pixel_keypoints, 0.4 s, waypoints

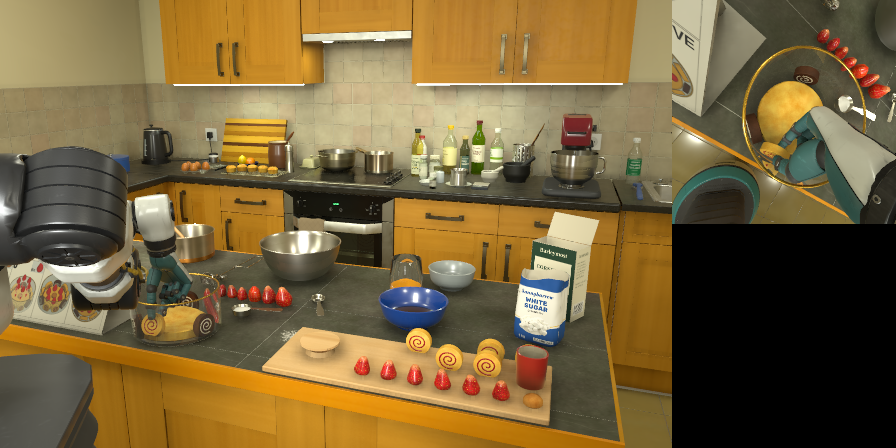R -382 192 1238, -17 96 -23, 32 27 91, 3, tips 15 33 123, 16 57 125, 7 45 62, -10 42 56, -22 42 51. Base. Camera 557, -1 -97 -25

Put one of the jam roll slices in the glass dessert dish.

R334555502319635504324636499t501509497i502489496m500500500r500500500l500500500 B500500500
